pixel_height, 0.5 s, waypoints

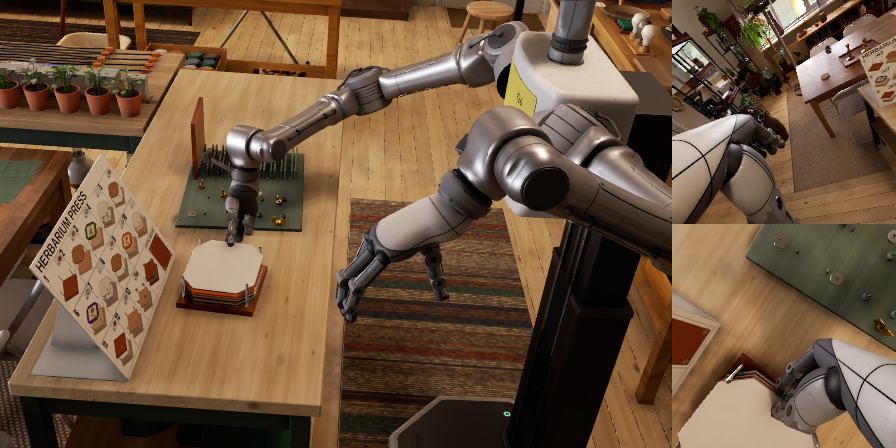R -184 1036 1461, -7 56 -82, 5 83 56, 0, tips 17 43 134, 26 60 136, 7 59 136, -11 47 60. L 104 594 743, 0 100 1, 97 0 26, 104, tips 9 10 133, 25 -112 135, 6 -113 135, -11 -113 131. Base. Camera 1107, 3 55 83, 100 -6 0

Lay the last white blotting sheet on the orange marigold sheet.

R233239068500503500505t500497500i500502500m500502500r500499500 L393293513 B500500500
